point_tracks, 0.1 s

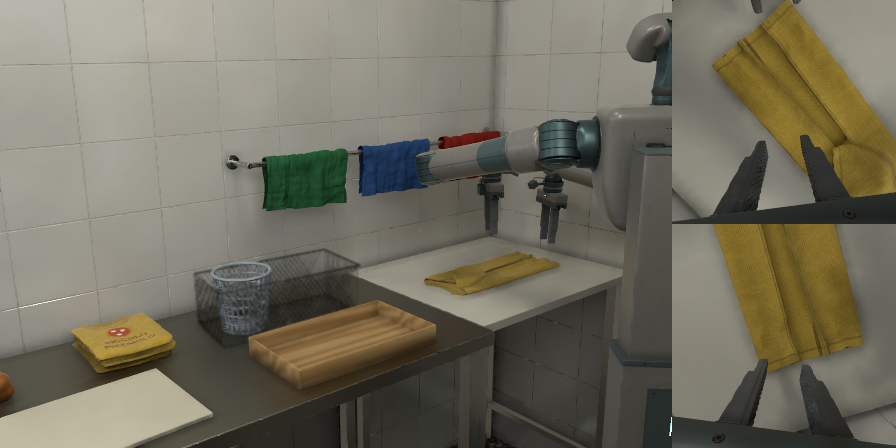R 739 48 2305, -2 97 25, -20 -25 95, 43. L 541 16 2296, 5 97 22, 10 22 -97, 43. Base. Camera 710, -2 -97 -24
0: (550.0, 203.4, 2.274)
1: (551.1, 239.3, 2.275)
2: (542.1, 234.5, 2.334)
10: (490.3, 193.6, 2.270)
11: (493.4, 229.5, 2.265)
12: (487.4, 225.4, 2.327)
base: (0.000, 0.000, 0.000)

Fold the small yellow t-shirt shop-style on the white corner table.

0: (551.5, 204.2, 2.270)
1: (549.8, 240.2, 2.272)
2: (544.5, 235.0, 2.333)
10: (498.7, 193.1, 2.300)
11: (500.8, 228.6, 2.295)
12: (497.8, 224.6, 2.356)
base: (0.000, 0.000, -0.001)
